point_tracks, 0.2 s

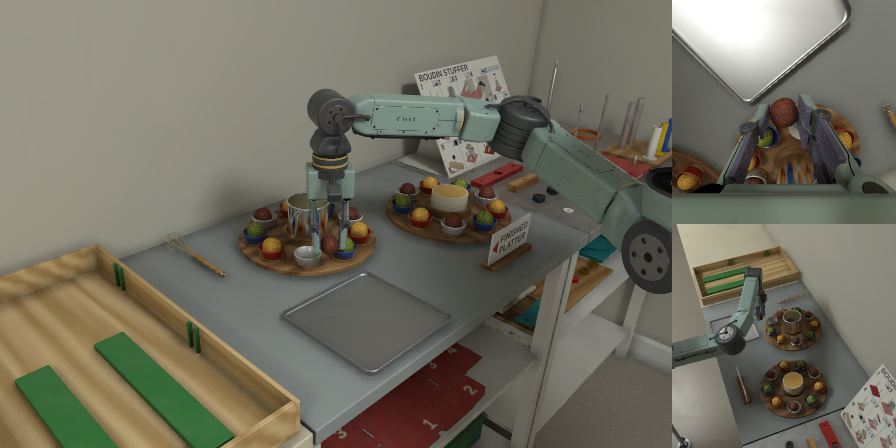R -13 29 1122, -2 90 44, -99 3 -10, 35. Base. Camera 1445, 2 -89 -45
0: (328.8, 179.5, 1.069)
1: (342.6, 238.1, 1.124)
2: (313.6, 239.1, 1.119)
base: (0.000, 0.000, 0.000)

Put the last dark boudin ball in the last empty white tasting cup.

0: (313.9, 172.6, 1.095)
1: (327.2, 229.2, 1.154)
2: (300.3, 231.6, 1.143)
